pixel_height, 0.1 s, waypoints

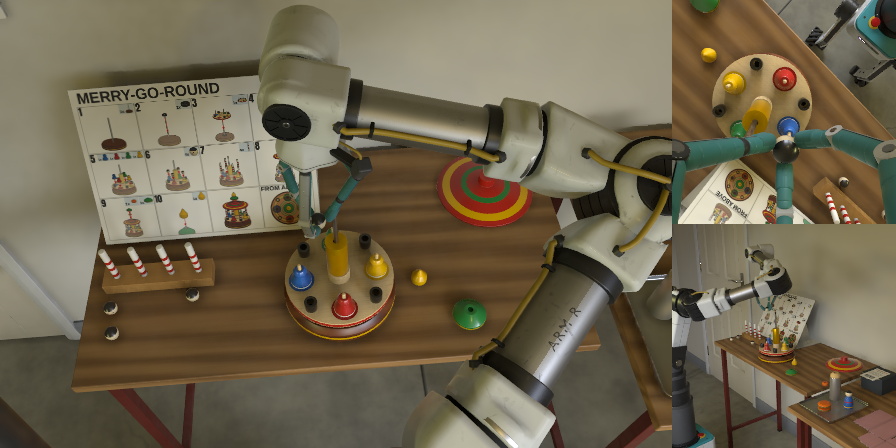R -56 702 512, -1 100 0, -95 -1 -31, 18, tips 0 -14 199, 14 8 199, -13 8 199. Base. Camera 979, -4 81 58, 100 4 0

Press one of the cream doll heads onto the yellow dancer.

R361198278501500499486t500511496i483492494m518491493 B500500500
